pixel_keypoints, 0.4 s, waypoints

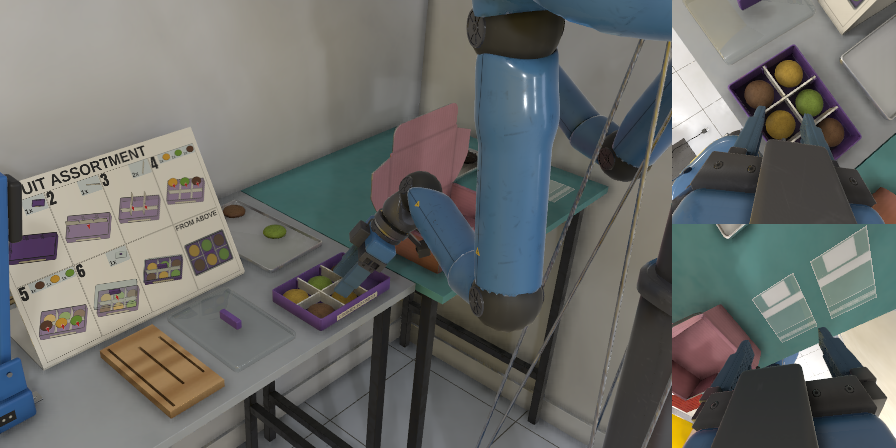R 405 -152 1718, -2 86 50, 89 -21 40, 94. L 13 102 1412, -60 70 39, -2 -50 86, 52. Base. Camera 849, 3 -86 -50

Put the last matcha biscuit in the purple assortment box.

R686323500658404500698391500 L533491509498537518491570516 B500501500
